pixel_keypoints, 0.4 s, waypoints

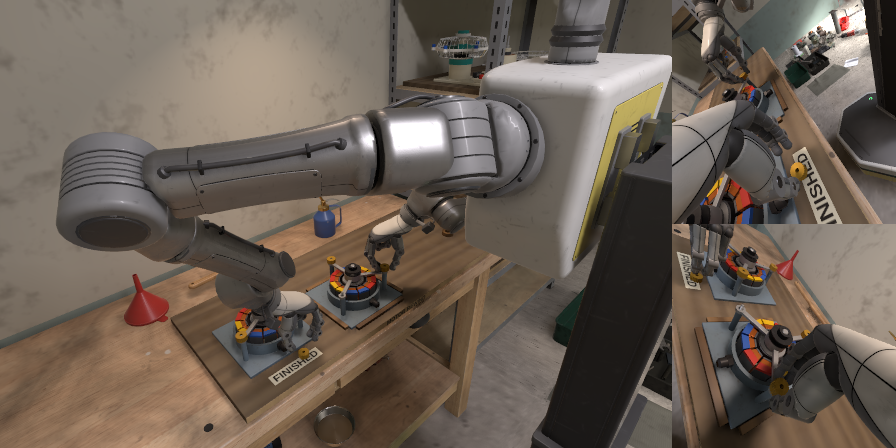R 130 110 1065, 5 87 49, -98 -5 18, 22, tips 15 30 135, 26 68 136, 7 68 135, -11 47 60. L -74 258 884, 5 88 48, -74 35 -57, 39, tips 14 -23 134, 25 -78 135, 7 -78 136, -11 -43 71. Base. Camera 709, -4 -88 -47

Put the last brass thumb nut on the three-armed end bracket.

R548501501554554516540565483t500498500i500504500m500503500r500497506 L461608500454684497477660502t500501500i500500500m500500500r500500500 B500500500
